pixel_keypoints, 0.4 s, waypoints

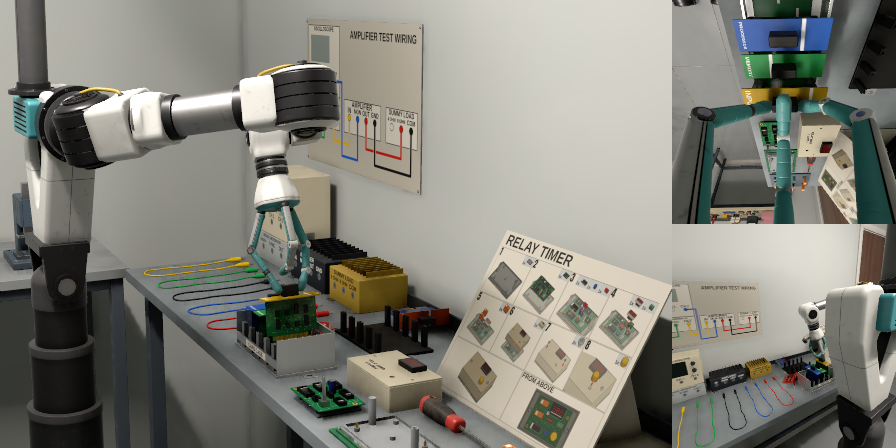R -83 112 2030, 17 98 -13, 98 -18 -11, 40, tips 0 -23 200, 21 14 200, 27 -16 165. Base. Camera 676, 0 -98 -21

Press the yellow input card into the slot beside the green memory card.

R446508498443607498471600498t500502499i497497499m500500500 B500500500
